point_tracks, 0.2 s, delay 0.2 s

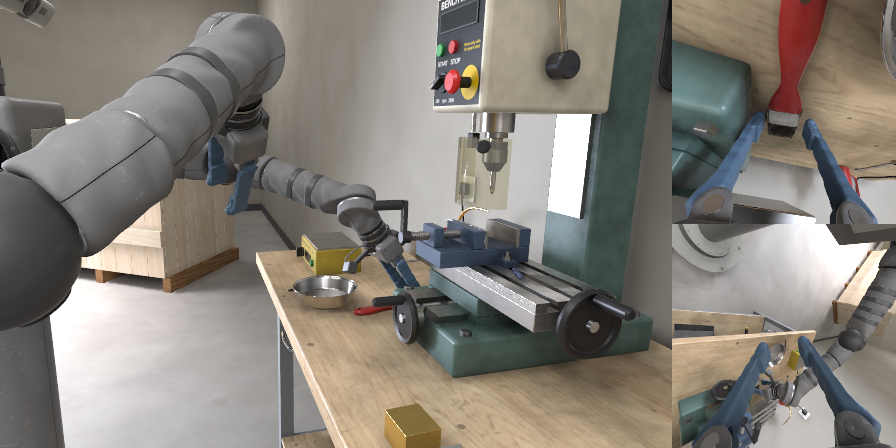R -165 -52 746, -24 55 80, -56 -75 35, 44. L 174 158 1126, 52 78 34, -37 -15 92, 61. Camera 418, 1 -98 -21
0: (231.5, 133.7, 0.650)
1: (236.5, 204.7, 0.735)
2: (216.0, 173.8, 0.757)
10: (385.5, 252.0, 1.086)
11: (402.3, 287.2, 1.164)
12: (420.4, 297.1, 1.089)

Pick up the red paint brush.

0: (231.6, 133.7, 0.650)
1: (236.5, 204.6, 0.735)
2: (216.0, 173.8, 0.758)
10: (386.4, 256.2, 1.089)
11: (403.4, 291.1, 1.166)
12: (421.5, 301.0, 1.092)
